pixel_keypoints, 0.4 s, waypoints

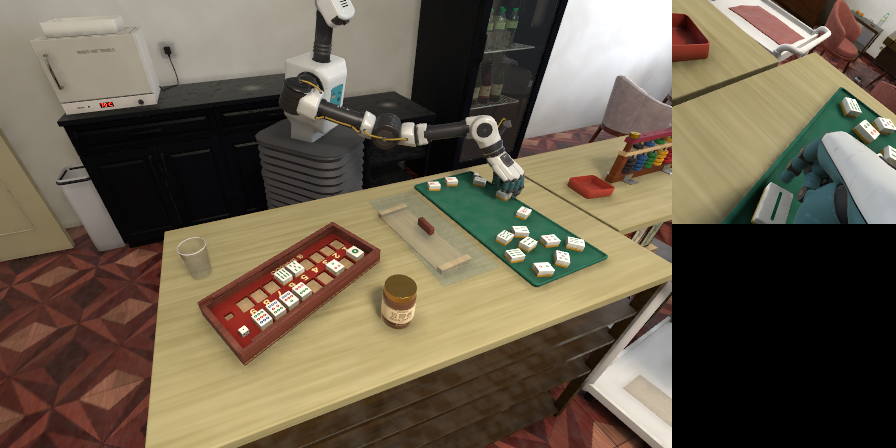R 552 -110 1090, 15 69 70, 62 49 -61, 30, tips 15 16 124, 15 78 126, 7 43 74, -10 40 66, -21 40 59. Base. Camera 611, -3 -80 -60

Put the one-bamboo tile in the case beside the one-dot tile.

R674406504661447501672455506t500502500i500497500m500500499r500500500l499500500 B500500500
